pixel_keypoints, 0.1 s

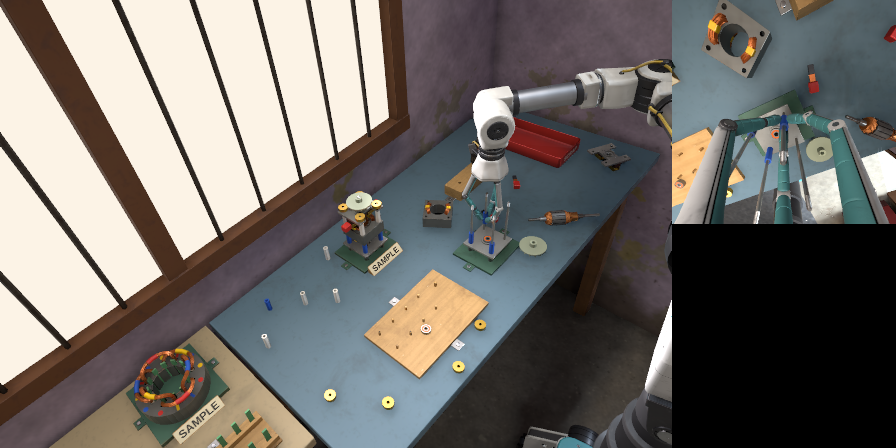R 397 -21 1287, 15 71 69, 97 3 -23, 9, tips 0 -11 201, 10 5 200, -10 5 200. Base. Camera 1004, -15 -72 -68

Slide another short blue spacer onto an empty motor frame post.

R651446514643496512651497514t500503499i494497498m506497498 B500500500
